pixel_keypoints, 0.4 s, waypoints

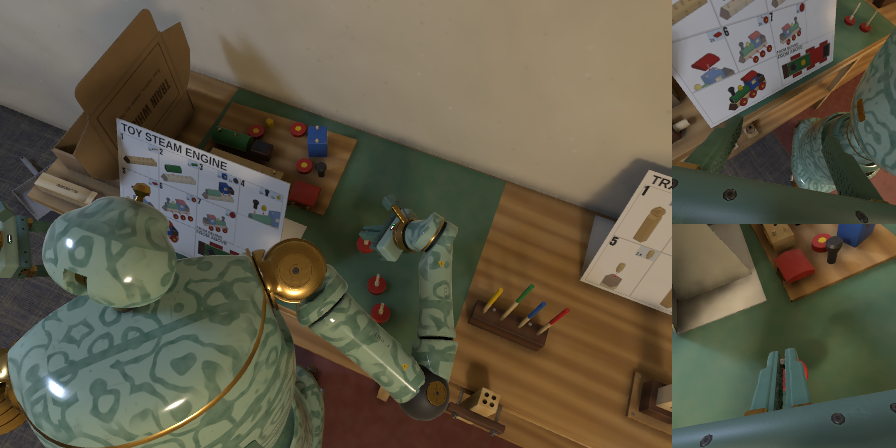R 71 21 1152, -58 -2 82, 55 -75 38, 5. L -534 51 1008, 68 10 73, 34 84 -43, 84. Base. Camera 1131, -1 -46 -89

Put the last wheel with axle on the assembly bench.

R577535498538536499542527497 L163530500 B500500500
